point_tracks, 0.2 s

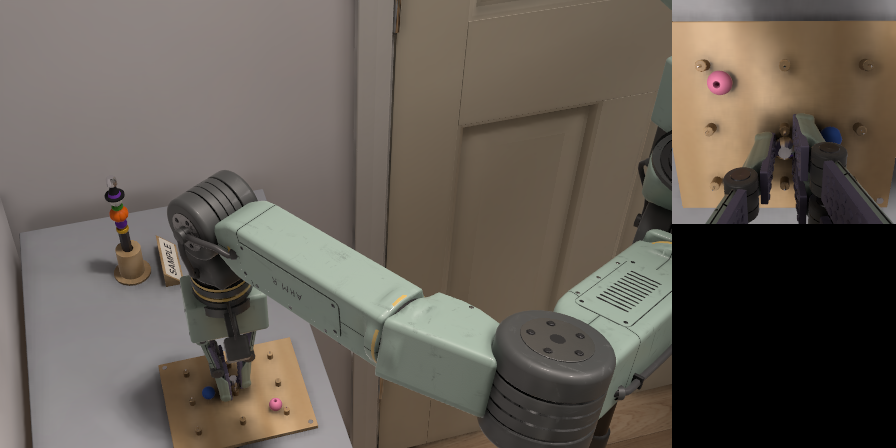R -117 172 1125, 0 74 67, -97 18 -19, 11. Base. Camera 914, 0 -74 -68
0: (223.6, 301.9, 1.045)
1: (245.5, 371.1, 1.128)
2: (218.6, 376.8, 1.122)
base: (0.000, 0.000, 0.000)

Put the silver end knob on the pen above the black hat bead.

0: (222.1, 288.2, 1.030)
1: (242.8, 359.5, 1.114)
2: (218.7, 364.6, 1.109)
